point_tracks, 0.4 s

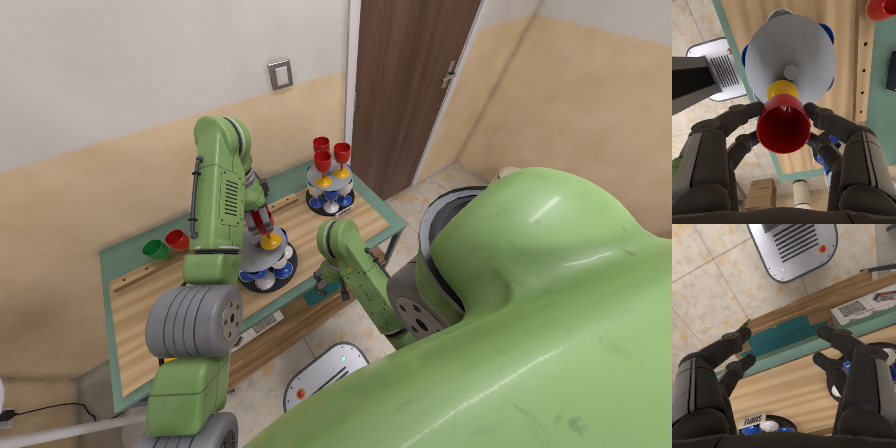R 6 177 671, 0 58 82, -97 18 -13, 72, tips 18 -44 146, 18 44 147, -18 43 147, -18 -44 147. L -208 -12 621, 0 57 82, -35 -77 53, 41, tips 19 28 146, 18 -29 145, -18 -29 146, -18 28 145. Base. Camera 1607, 0 -57 -82
0: (337.3, 265.0, 0.573)
1: (351.7, 278.7, 0.678)
2: (321.8, 285.3, 0.665)
3: (0.018, -0.044, 0.146)
4: (0.018, 0.044, 0.147)
5: (-0.018, 0.043, 0.147)
6: (-0.018, -0.044, 0.147)
10: (245.8, 188.5, 0.522)
11: (258.2, 210.5, 0.637)
12: (261.9, 227.2, 0.605)
13: (0.019, 0.028, 0.146)
14: (0.018, -0.029, 0.145)
15: (-0.018, -0.029, 0.146)
16: (-0.018, 0.028, 0.145)
base: (0.000, 0.000, 0.000)

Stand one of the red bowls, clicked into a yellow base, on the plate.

0: (337.3, 265.0, 0.573)
1: (351.7, 278.7, 0.678)
2: (321.7, 285.3, 0.665)
5: (-0.018, 0.044, 0.147)
6: (-0.018, -0.044, 0.146)
10: (247.8, 195.0, 0.535)
11: (260.1, 216.7, 0.646)
12: (262.9, 229.2, 0.623)
13: (0.018, 0.015, 0.142)
14: (0.018, -0.009, 0.140)
15: (-0.018, -0.009, 0.140)
16: (-0.018, 0.009, 0.140)
